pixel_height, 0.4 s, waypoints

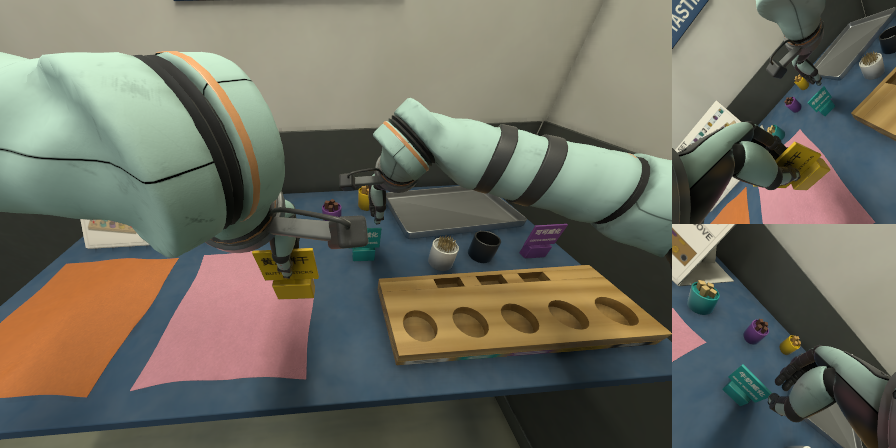R 74 275 380, 0 100 -1, -2 1 100, 13, tips 13 29 102, 17 53 104, 3 56 105. L -64 217 203, 0 100 0, 6 0 -100, 0, tips 13 -32 105, 19 -43 104, 4 -44 104. Base. Camera 409, -1 61 79, 100 2 0

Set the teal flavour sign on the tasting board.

R365216116501499500513t500491501i500506501m500503501 L286263192500500500501t500486495i498507497m499506498
